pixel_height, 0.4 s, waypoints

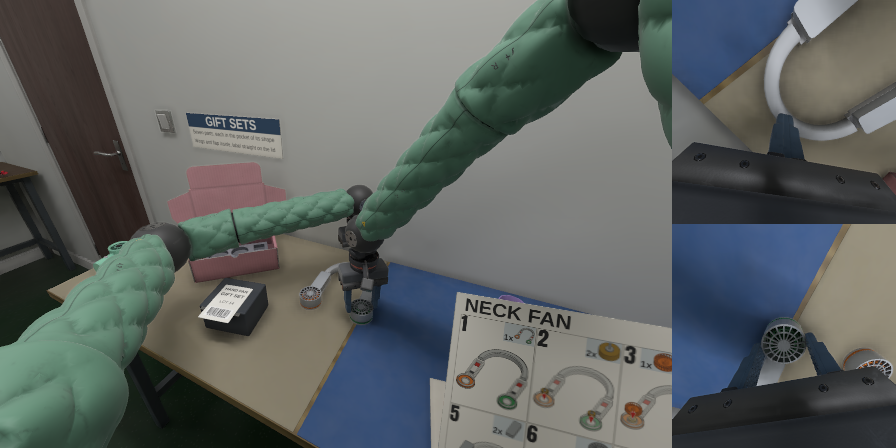R 65 512 543, 0 100 0, -97 0 -22, 58. L 66 518 742, 0 100 0, -95 0 -30, 0. Base. Camera 552, 0 46 89, 100 0 0

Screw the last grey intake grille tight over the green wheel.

R360304038500591500494 L356262028500500500500 B500500500
